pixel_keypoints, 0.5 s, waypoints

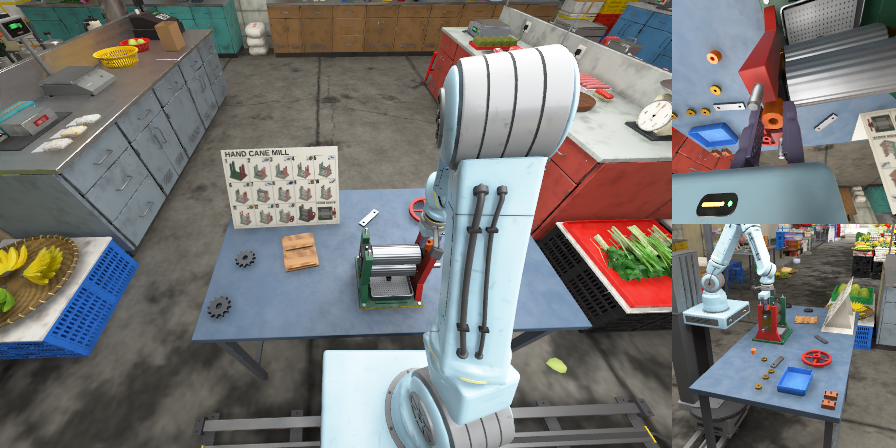R 245 53 697, 1 65 76, -100 3 -2, 21. Base. Head 0 49. Camera 779, 0 -65 -76

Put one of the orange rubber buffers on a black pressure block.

R599485505596528504577530504 B500500500
